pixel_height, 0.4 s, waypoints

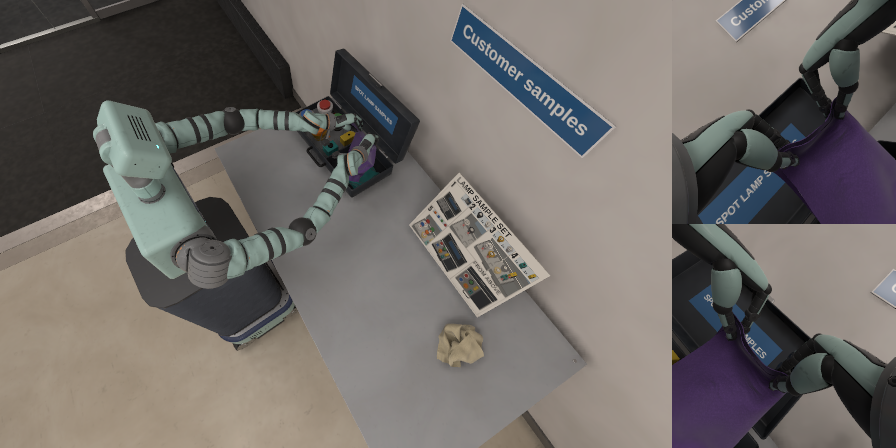R 124 1012 836, 34 78 52, 50 -62 61, 0, tips 12 31 106, 17 43 106, 2 43 106. L 77 1009 906, 61 78 13, -74 63 -24, 0, tips 13 -31 106, 17 -41 105, 5 -42 106. Base. Camera 1207, -1 90 44, 100 2 0

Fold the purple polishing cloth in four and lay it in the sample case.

R375144175502500498501t503522491i499487495m501493497 L362129178502499497500t502478492i499513494m499507496 B500501500
